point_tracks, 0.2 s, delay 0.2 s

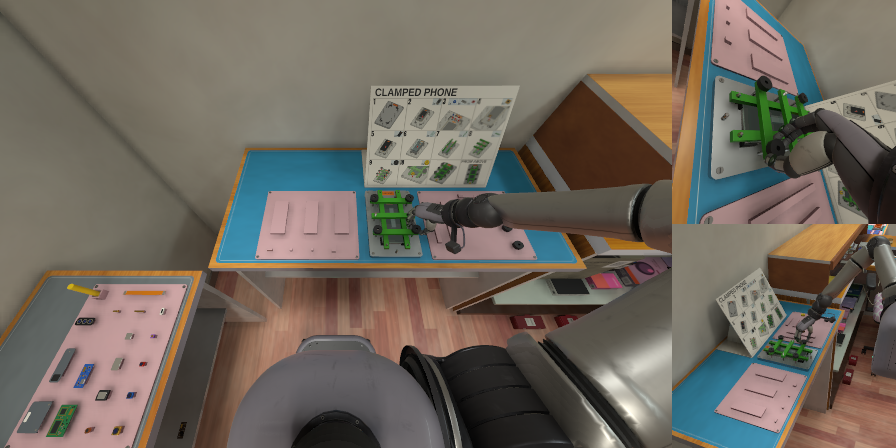R 226 13 627, 0 52 85, -70 -61 37, 18, tips 13 23 104, 20 54 105, 5 54 105, -9 35 48. Base. Head 0 59. Camera 602, 0 -52 -86
0: (431.6, 201.8, 0.525)
1: (421.5, 231.8, 0.620)
2: (410.2, 223.4, 0.634)
3: (0.013, 0.023, 0.104)
4: (0.020, 0.054, 0.105)
5: (0.005, 0.054, 0.105)
6: (-0.009, 0.035, 0.048)
base: (0.000, 0.000, 0.000)
head: (0.002, 1.029)

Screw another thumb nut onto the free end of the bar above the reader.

0: (431.7, 201.7, 0.524)
1: (415.7, 230.8, 0.621)
2: (416.7, 223.9, 0.633)
3: (0.015, 0.039, 0.099)
4: (0.018, 0.047, 0.103)
5: (0.005, 0.047, 0.102)
